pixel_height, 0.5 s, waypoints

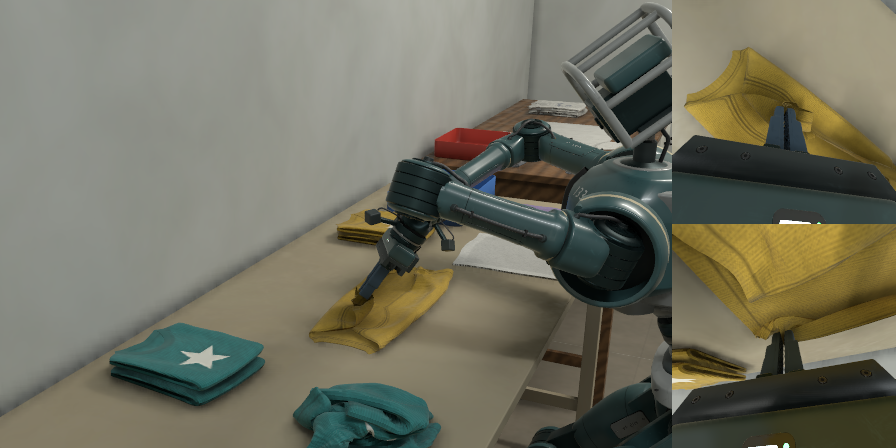R 121 646 1776, -53 82 24, -42 -1 -91, 5. L 62 616 1519, -56 83 -4, -6 0 100, 4. Base. Camera 676, 0 30 95, 100 0 0

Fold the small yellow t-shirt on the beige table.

R388259030500500500501 L345273089500514494502 B500500500
